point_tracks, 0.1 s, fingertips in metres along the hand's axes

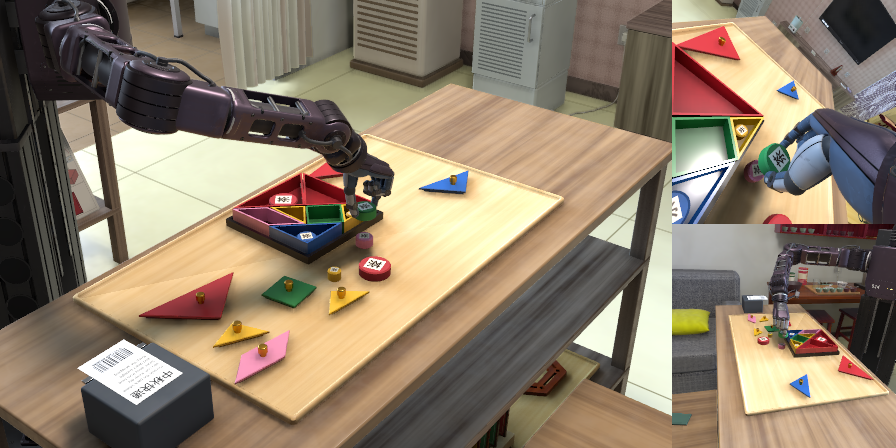R 48 -30 1548, 2 87 50, 71 -36 60, 20, tips 13 16 104, 13 61 105, 5 37 56, -8 34 50, -18 34 45. Base. Camera 838, -1 -86 -51
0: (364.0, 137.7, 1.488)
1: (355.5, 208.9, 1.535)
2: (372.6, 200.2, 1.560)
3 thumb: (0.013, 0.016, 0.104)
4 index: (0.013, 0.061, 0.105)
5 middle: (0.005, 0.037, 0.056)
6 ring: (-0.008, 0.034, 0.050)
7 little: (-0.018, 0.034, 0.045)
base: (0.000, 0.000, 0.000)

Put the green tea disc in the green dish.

0: (335.6, 130.3, 1.513)
1: (331.1, 198.9, 1.566)
2: (341.3, 193.4, 1.582)
3 thumb: (0.013, 0.022, 0.103)
4 index: (0.014, 0.055, 0.104)
